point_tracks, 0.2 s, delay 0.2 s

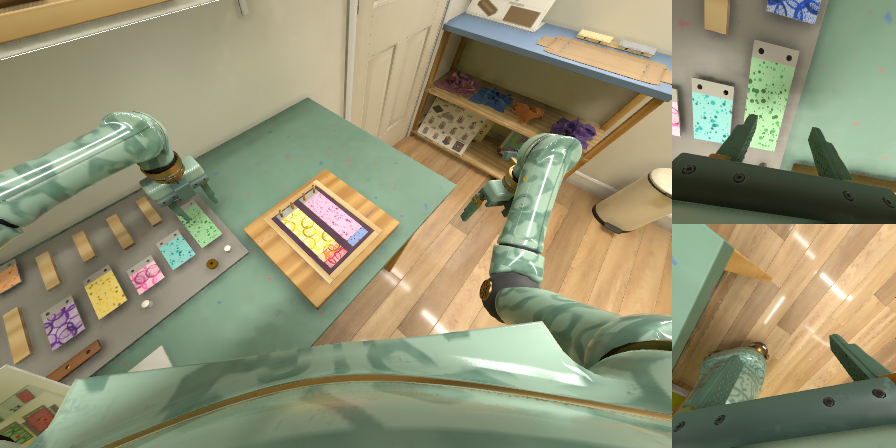R 415 -27 619, 0 52 86, 99 -9 6, 110. L -345 -43 565, -1 52 86, 70 -61 37, 65. Base. Camera 532, 0 -52 -86
0: (515.1, 184.4, 0.516)
1: (462.6, 215.3, 0.616)
2: (507.5, 211.1, 0.623)
10: (168.3, 171.9, 0.462)
11: (213.5, 196.3, 0.581)
12: (182.3, 215.9, 0.549)
base: (0.000, 0.000, 0.000)

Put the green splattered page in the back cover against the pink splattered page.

0: (515.1, 184.5, 0.517)
1: (462.6, 215.4, 0.616)
2: (507.6, 211.1, 0.623)
10: (152.8, 176.2, 0.480)
11: (199.6, 198.9, 0.599)
12: (168.5, 218.0, 0.567)
